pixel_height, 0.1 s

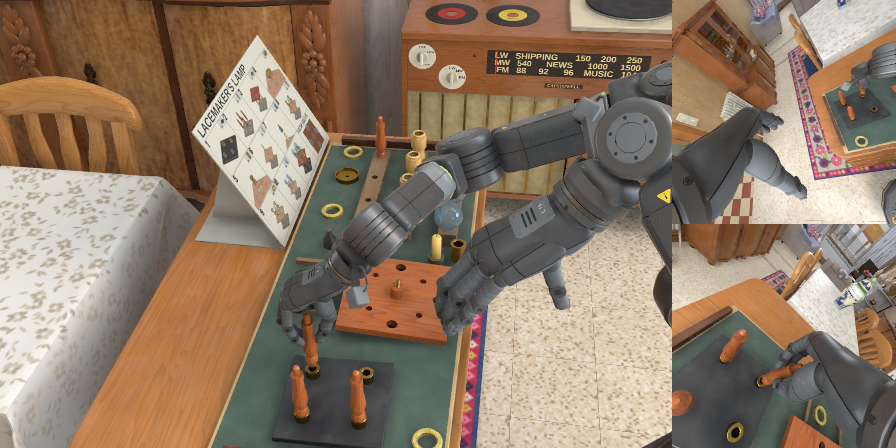R -93 879 851, -1 100 1, -100 -2 8, 13, tips 15 32 124, 24 60 125, 6 60 125, -10 43 56, -22 42 51. L 140 562 579, 0 100 0, 100 0 4, 96, tips 15 12 123, 21 -106 124, 4 -106 125, -13 -107 122, -28 -104 102. Base. Camera 994, -4 61 79, 100 6 0

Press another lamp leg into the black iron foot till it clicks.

R308337112499501500487t500513496i499494498m500492496r500499500l501499501 L503303432500500500500 B500500500
